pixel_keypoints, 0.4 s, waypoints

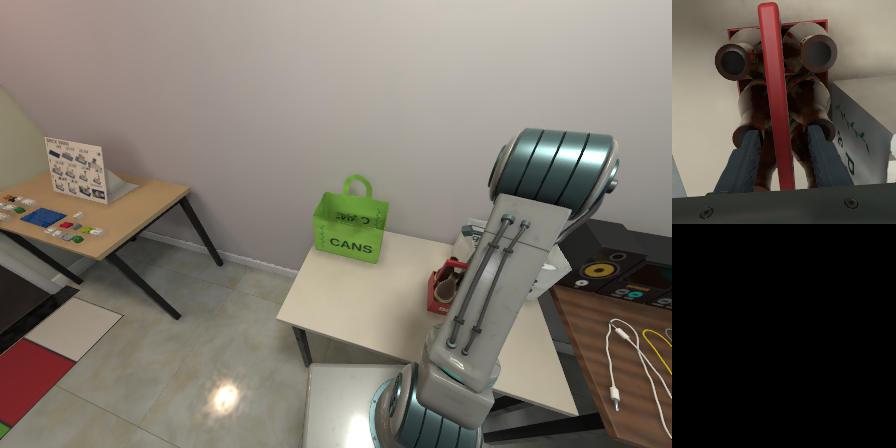R 450 145 717, 0 72 69, 30 -66 69, 40. Base. Head 1 44. Camera 1527, 0 -72 -69

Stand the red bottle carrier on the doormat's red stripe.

R659530500641571519641563481 B499500500
